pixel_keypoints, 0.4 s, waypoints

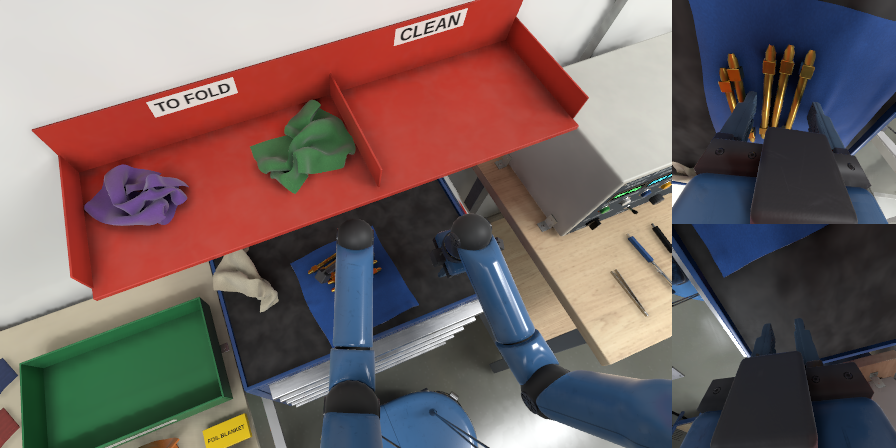R 257 101 981, -1 37 93, -28 -89 36, 30. L 43 124 1016, 2 44 90, 44 80 -40, 72. Base. Camera 991, -2 -44 -90

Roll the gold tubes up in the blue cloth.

R618537500 L517548507
